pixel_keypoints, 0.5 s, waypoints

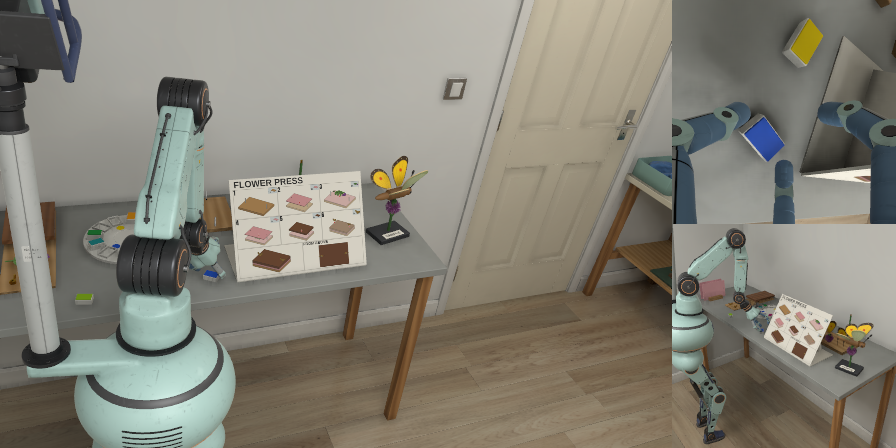R -367 118 1725, 3 39 92, 96 -25 8, 64, tips 0 -40 147, 35 20 147, -35 20 147. Base. Camera 1113, 12 -84 -54

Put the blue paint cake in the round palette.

R367544507365570506390560506t500503500i497499500m503499500 B500500500
